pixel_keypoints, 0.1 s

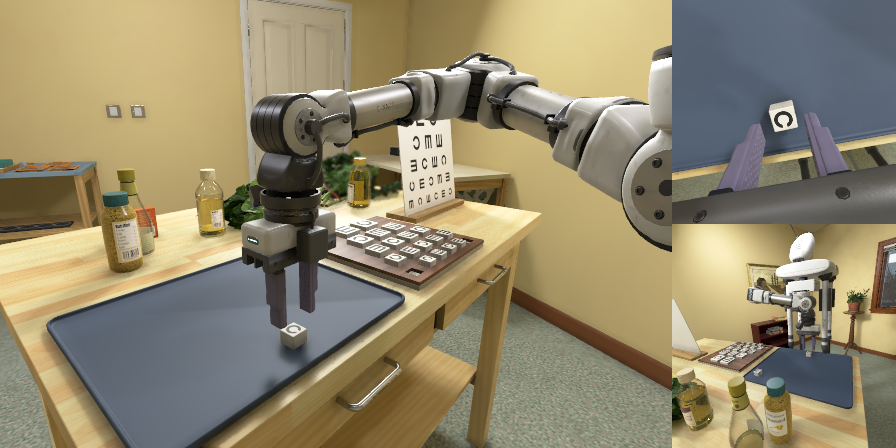R -54 107 460, -1 96 29, 65 -21 73, 39. Base. Camera 288, 1 -96 -29

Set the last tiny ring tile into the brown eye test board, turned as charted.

R455507510
